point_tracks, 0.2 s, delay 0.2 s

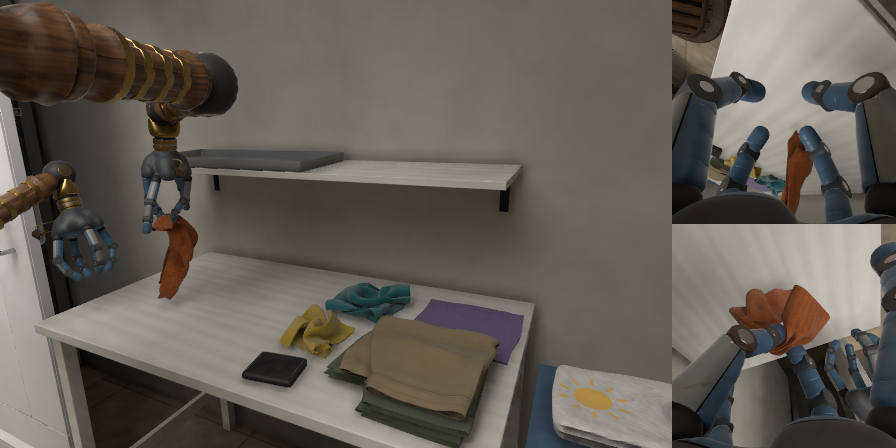R -457 -22 1228, -6 96 29, -99 -9 8, 3, tips 0 -9 180, 115 0 177, -1 14 181, -115 0 177. L -681 130 1261, 33 94 0, -72 25 65, 60, tips 0 39 179, 40 0 179, 0 -40 179, -39 0 179. Base. Camera 545, -3 -97 -25
0: (165.5, 171.4, 1.194)
1: (171.6, 215.3, 1.227)
2: (163.3, 214.6, 1.229)
3: (0.000, -0.009, 0.180)
4: (0.115, 0.000, 0.177)
5: (-0.001, 0.014, 0.181)
6: (-0.115, 0.000, 0.177)
10: (77.6, 228.8, 1.261)
11: (86.6, 271.8, 1.287)
12: (97.1, 266.7, 1.235)
13: (0.000, 0.039, 0.179)
14: (0.040, 0.000, 0.179)
15: (0.000, -0.040, 0.179)
16: (-0.039, 0.000, 0.179)
base: (0.000, 0.000, 0.000)

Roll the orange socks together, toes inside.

0: (170.6, 180.6, 1.177)
1: (177.2, 224.6, 1.213)
2: (170.0, 224.1, 1.214)
3: (0.000, 0.010, 0.168)
5: (0.000, -0.013, 0.164)
10: (77.7, 228.7, 1.261)
11: (86.6, 271.8, 1.287)
12: (97.1, 266.6, 1.235)
16: (-0.040, 0.000, 0.179)
